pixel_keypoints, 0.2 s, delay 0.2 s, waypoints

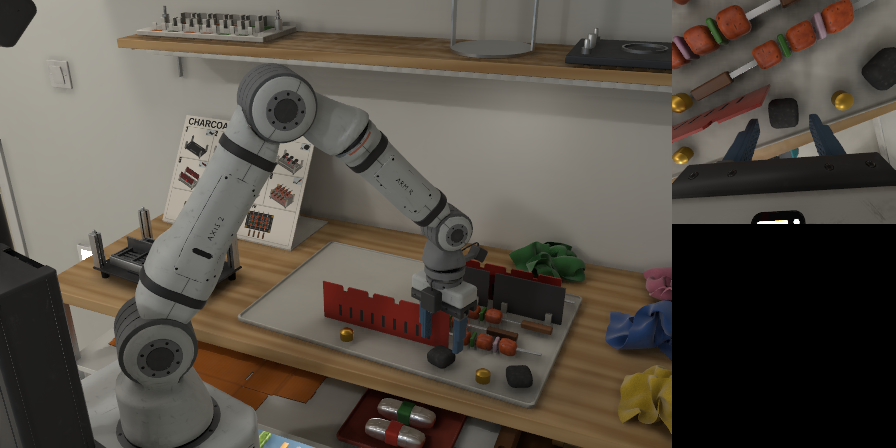R 193 207 1255, 3 91 42, 69 28 -67, 61. Base. Camera 1638, -3 -91 -42

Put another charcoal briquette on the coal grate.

R605606512 B499500500
